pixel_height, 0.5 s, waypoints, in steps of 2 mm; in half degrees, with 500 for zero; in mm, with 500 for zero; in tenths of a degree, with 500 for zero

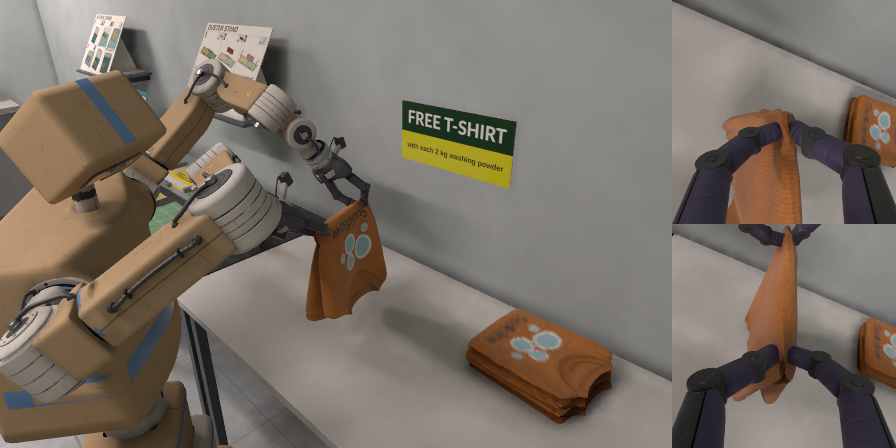R -60 490 964, 55 61 57, 81 -22 -55, 3, tips 0 -10 144, 0 9 144. L 33 488 1103, 55 81 22, 77 -37 -52, 1, tips 0 10 144, 0 -8 144. Base. Camera 1579, -2 44 90, 100 5 0

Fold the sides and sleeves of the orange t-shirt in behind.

R341224550497497491497t500523487i500467479 L378195551489500487499t500476487i500532479 B500500500
